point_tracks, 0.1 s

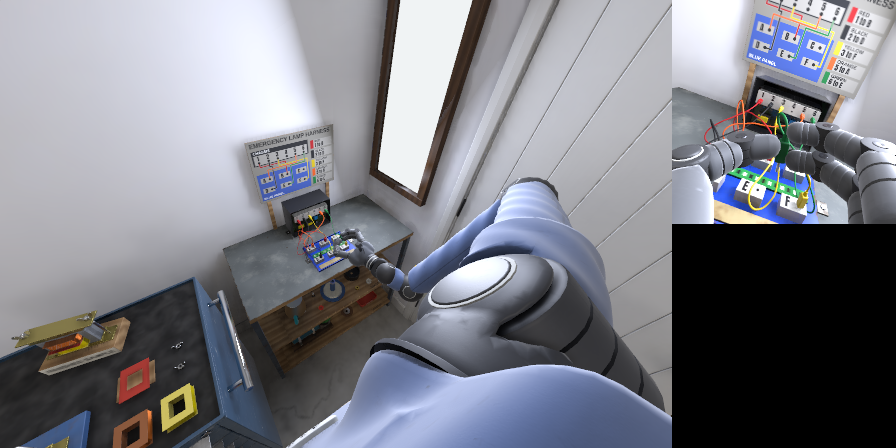R 19 59 978, -62 -46 63, 74 -61 29, 5, tips 0 -15 158, 15 12 160, -15 12 160. Base. Head -41 41. Camera 1642, 0 -75 -66
0: (358.3, 251.3, 0.902)
1: (337.3, 238.3, 0.975)
2: (341.4, 234.7, 0.982)
3: (0.000, -0.015, 0.158)
4: (0.015, 0.012, 0.160)
5: (-0.015, 0.012, 0.160)
base: (0.000, 0.000, 0.000)
head: (-0.718, 0.721)

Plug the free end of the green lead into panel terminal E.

0: (354.2, 258.7, 0.935)
1: (335.0, 243.9, 1.006)
2: (338.5, 241.4, 1.013)
3: (0.000, -0.013, 0.157)
4: (0.015, 0.011, 0.159)
5: (-0.015, 0.010, 0.159)
base: (0.000, 0.000, 0.001)
